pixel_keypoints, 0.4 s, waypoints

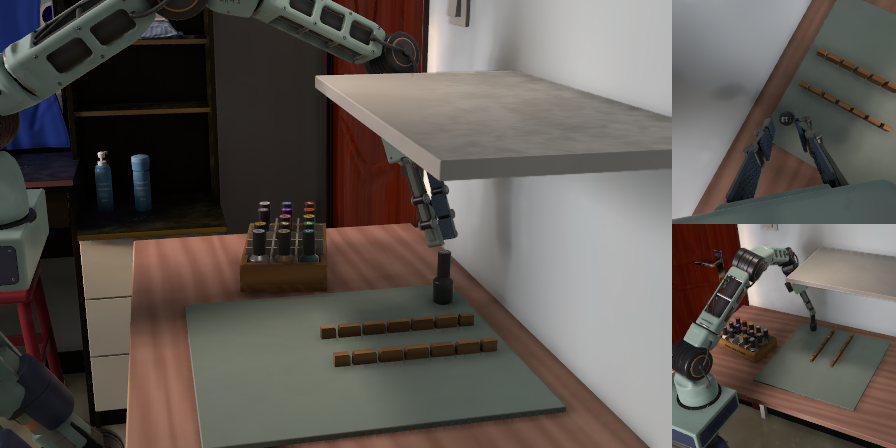R 165 8 1332, 28 95 10, -56 24 -79, 35. Base. Camera 536, 0 -95 -30

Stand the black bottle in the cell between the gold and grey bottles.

R585432506613532505597546506 B500500500
